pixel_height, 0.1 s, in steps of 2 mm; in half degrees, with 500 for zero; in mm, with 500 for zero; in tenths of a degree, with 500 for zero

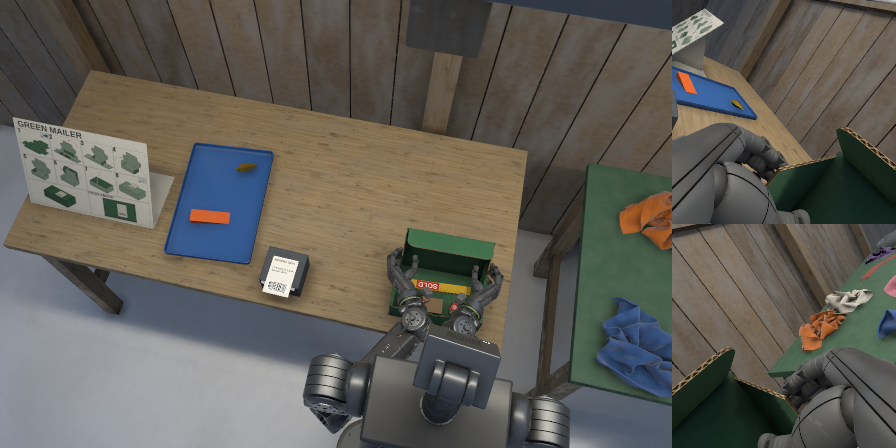R 352 1595 620, -6 26 96, 100 0 6, 29, tips 13 24 105, 18 66 106, 3 65 106, -10 61 103, -24 54 92. L 158 1595 659, 43 26 86, 89 1 -45, 30, tips 13 -24 105, 18 -67 105, 3 -66 105, -10 -64 102, -23 -60 92. Base. Camera 2594, -2 90 43, 100 2 0

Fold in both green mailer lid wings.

R482268499500500500496t499504500i500499500r500499500l501501500 L408255499500500500497t500497500i500500500m500500500r500500501l500500499 B500500500
